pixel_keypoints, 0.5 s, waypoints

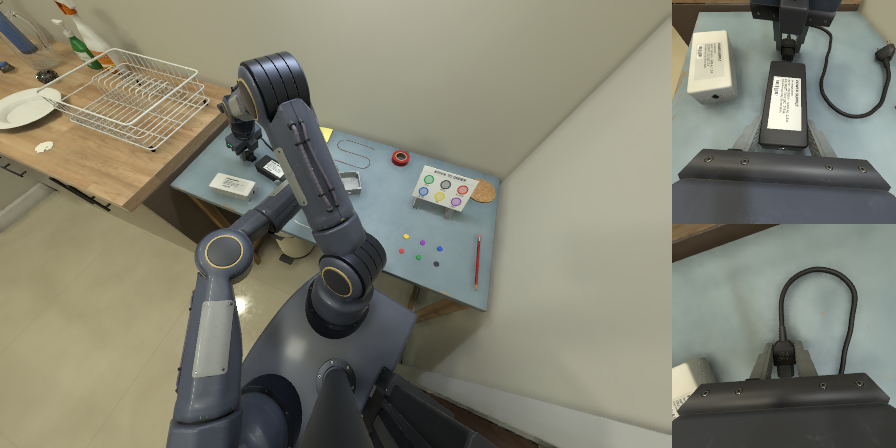R -323 -253 814, -28 28 92, 58 -71 39, 29. L -171 -160 758, -60 -6 79, 58 -71 39, 60. Camera 610, 0 -48 -88

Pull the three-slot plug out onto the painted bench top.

R407364504403405496418387509 L466421500459413507438443493
